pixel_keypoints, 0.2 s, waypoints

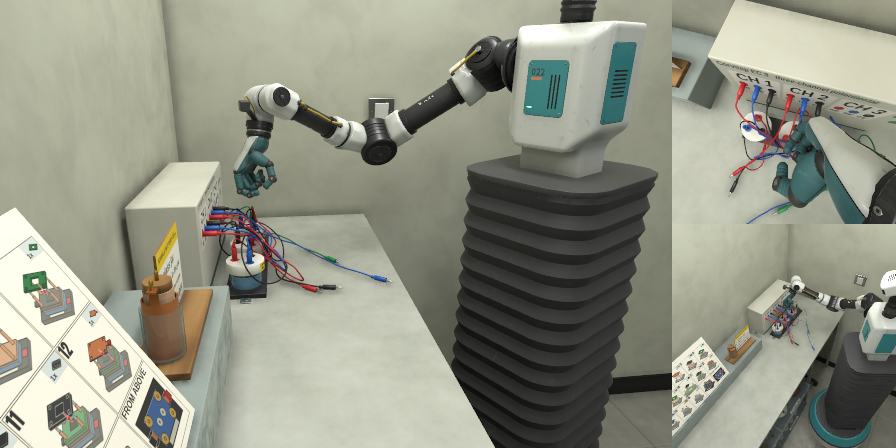R -170 -72 1150, 51 86 -10, -84 52 19, 5, tips 17 32 106, 18 62 108, 6 43 74, -10 40 66, -21 39 59. Base. Camera 512, 0 -95 -33

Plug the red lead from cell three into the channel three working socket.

R413416467448474487436485475t500500500i500500500m500501500r500500500l499501499 B500500500
